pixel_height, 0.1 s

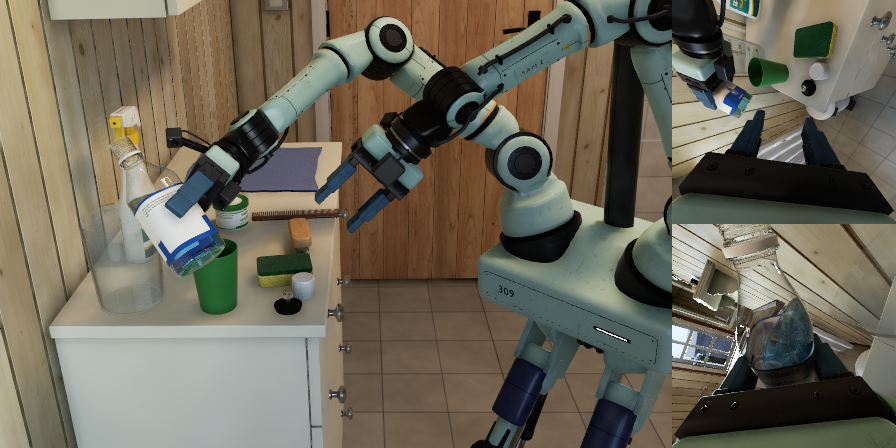R -242 403 934, -45 28 -85, -47 73 49, 67. L -7 406 968, -71 70 -3, 70 71 -2, 53. Camera 579, -1 41 91, 100 3 0

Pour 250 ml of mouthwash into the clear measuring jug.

R175223172493501492495 L338208173
